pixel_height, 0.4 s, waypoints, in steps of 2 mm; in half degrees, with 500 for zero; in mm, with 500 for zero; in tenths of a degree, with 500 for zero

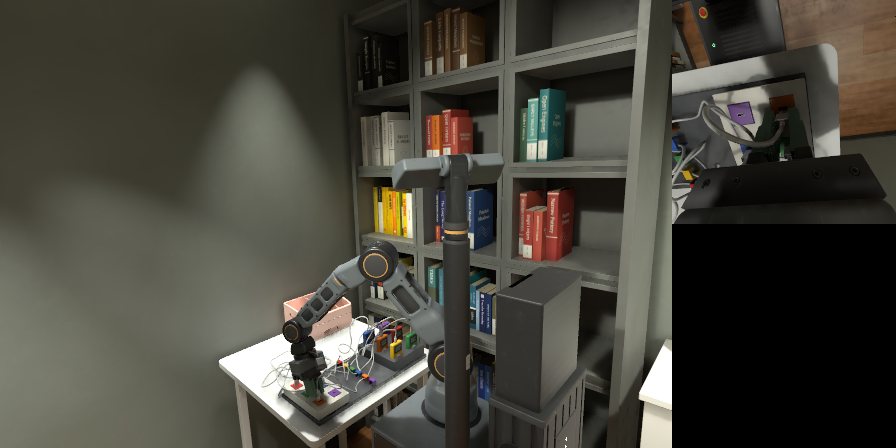R -104 688 1028, 23 94 -25, -75 1 -66, 15. Base. Camera 762, -1 18 98, 100 6 0

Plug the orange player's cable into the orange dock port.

R315390036500500500491 B500500500
